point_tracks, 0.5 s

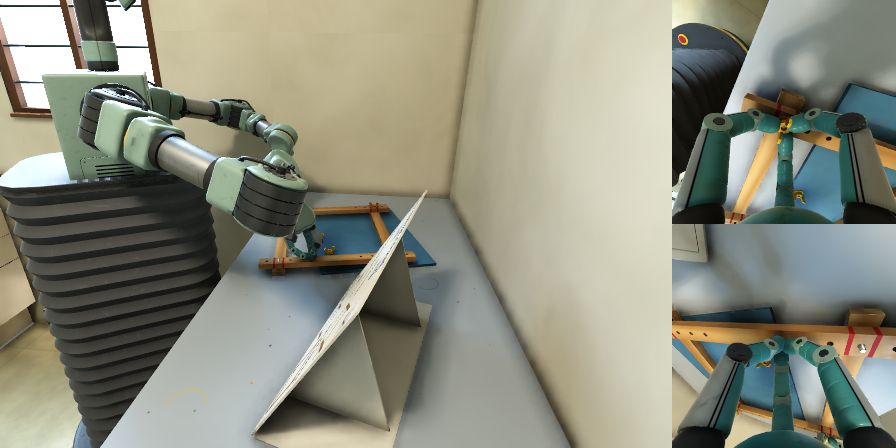R -66 77 951, 27 82 51, -83 -7 55, 0, tips 0 -6 146, 2 4 145, -8 0 146. L -170 -47 1259, -2 91 41, 56 -33 76, 11, tips 0 13 132, 11 -7 132, -13 -6 131. Base. Camera 500, 1 -91 -41
0: (293.7, 213.9, 0.890)
1: (312.2, 253.7, 0.945)
2: (306.0, 252.8, 0.956)
3: (0.000, -0.006, 0.146)
4: (0.002, 0.004, 0.145)
5: (-0.008, 0.000, 0.146)
10: (283.2, 174.6, 1.210)
11: (287.5, 207.7, 1.271)
12: (281.4, 210.4, 1.248)
13: (0.000, 0.013, 0.132)
14: (0.011, -0.007, 0.132)
15: (-0.013, -0.006, 0.131)
base: (0.000, 0.000, 0.000)

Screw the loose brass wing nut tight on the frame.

0: (293.7, 215.2, 0.891)
1: (316.8, 255.7, 0.937)
2: (301.0, 253.3, 0.965)
3: (0.000, 0.017, 0.130)
4: (-0.023, -0.013, 0.122)
5: (0.024, -0.014, 0.120)
10: (283.2, 174.6, 1.212)
11: (287.2, 209.5, 1.257)
12: (281.8, 208.7, 1.263)
13: (0.000, 0.009, 0.129)
14: (0.005, -0.001, 0.126)
15: (-0.006, -0.004, 0.128)
base: (0.000, 0.000, 0.001)
